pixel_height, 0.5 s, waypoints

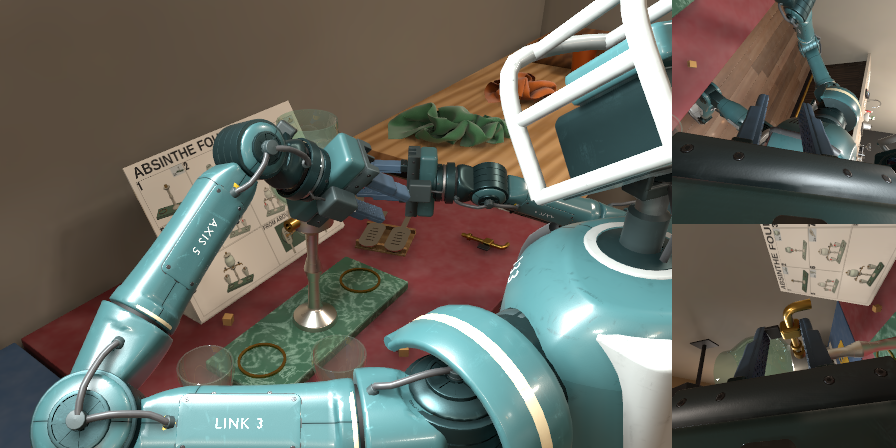R 40 469 942, -99 0 12, 0 100 -1, 37. L 59 374 685, 74 53 41, 64 -75 -18, 36. Base. Camera 709, -1 51 86, 100 1 0

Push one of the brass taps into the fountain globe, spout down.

R358181241501499500463 L386202335
